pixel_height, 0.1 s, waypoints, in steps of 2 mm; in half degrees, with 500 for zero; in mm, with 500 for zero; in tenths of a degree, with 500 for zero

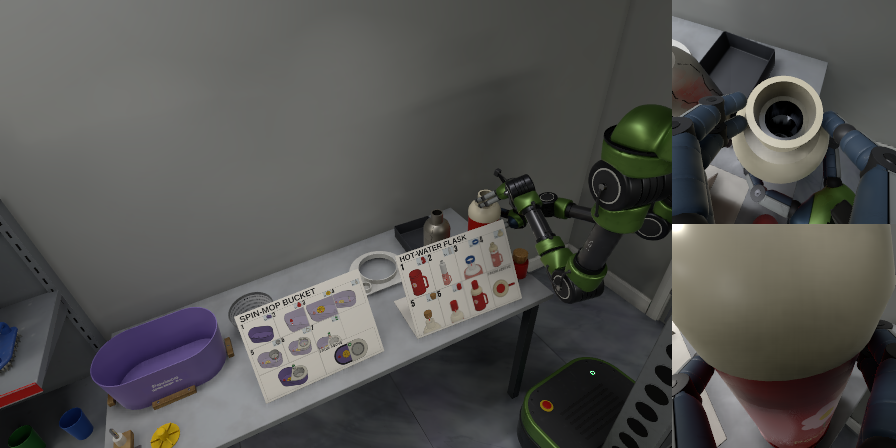R 455 1053 1324, -91 25 33, 34 0 94, 108, tips 0 -62 146, 12 63 147, -12 63 147. L 452 940 1323, -45 66 60, 80 1 60, 66, tips 0 42 146, 12 -41 147, -12 -41 146. Base. Camera 1205, -8 60 80, 99 14 0

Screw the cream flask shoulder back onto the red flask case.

R484220077500519501485t500540500i500470502m500467501 L486196134502464501499t500500500i500500500m500500500 B500500500
